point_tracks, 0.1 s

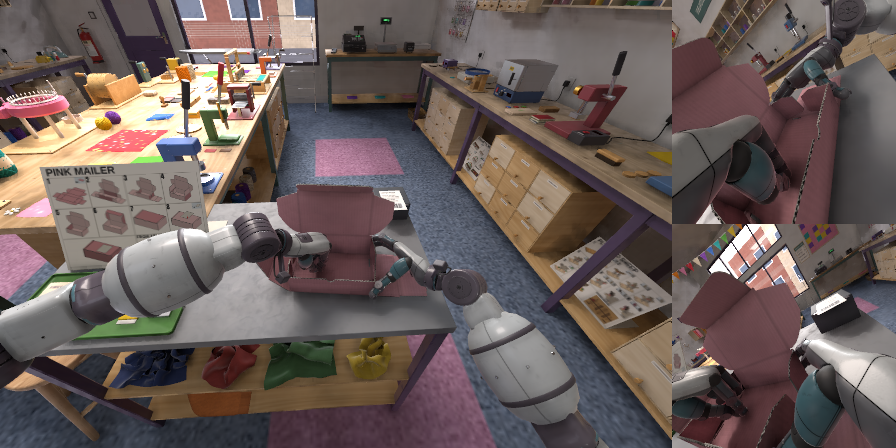R 90 121 719, -91 30 29, 2 -66 75, 119, tips 21 -36 139, 30 158 132, 5 148 144. L -54 127 732, 5 65 76, -79 49 -36, 0, tips 18 -53 151, 25 -64 155, 9 -55 79. Base. Head 0 42. Camera 605, 0 -75 -67
0: (407.9, 254.0, 0.684)
1: (368.5, 285.7, 0.667)
2: (364.7, 247.4, 0.771)
3: (0.021, -0.036, 0.139)
4: (0.030, 0.158, 0.132)
5: (0.005, 0.148, 0.144)
10: (311.3, 242.4, 0.641)
11: (313.6, 268.5, 0.728)
12: (319.2, 264.7, 0.735)
13: (0.018, -0.053, 0.151)
14: (0.025, -0.064, 0.155)
15: (0.009, -0.055, 0.079)
base: (0.000, 0.000, 0.000)
head: (0.000, 0.733)

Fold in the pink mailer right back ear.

0: (406.1, 254.6, 0.690)
1: (366.7, 285.7, 0.672)
2: (363.5, 247.8, 0.777)
3: (0.021, -0.034, 0.139)
4: (0.030, 0.154, 0.134)
5: (0.005, 0.149, 0.142)
10: (311.5, 247.2, 0.659)
11: (313.8, 272.2, 0.746)
12: (319.4, 268.4, 0.754)
13: (0.026, -0.082, 0.138)
14: (0.032, -0.031, 0.138)
15: (0.009, -0.056, 0.079)
